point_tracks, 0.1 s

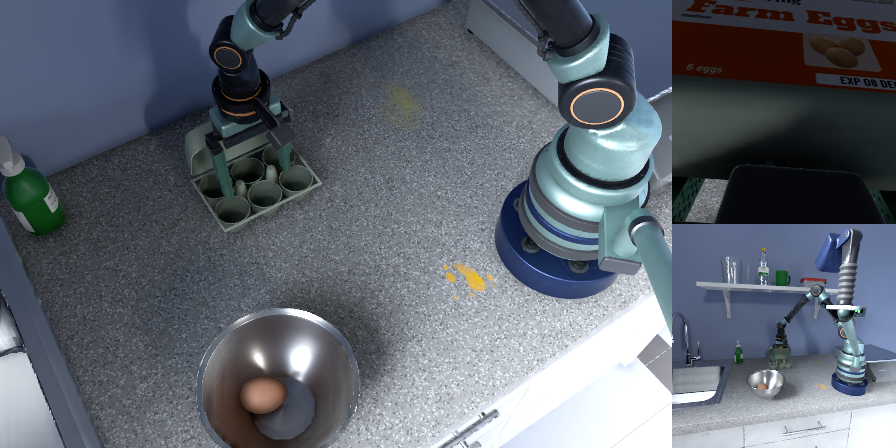R -111 -67 938, 1 57 82, 84 -45 30, 80. Camera 786, 0 -57 -82
0: (245.1, 114.2, 0.839)
1: (223.5, 190.1, 0.923)
2: (286.5, 159.7, 0.952)

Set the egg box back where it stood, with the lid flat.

0: (247.0, 105.2, 0.812)
1: (225.7, 185.7, 0.894)
2: (288.2, 151.7, 0.927)
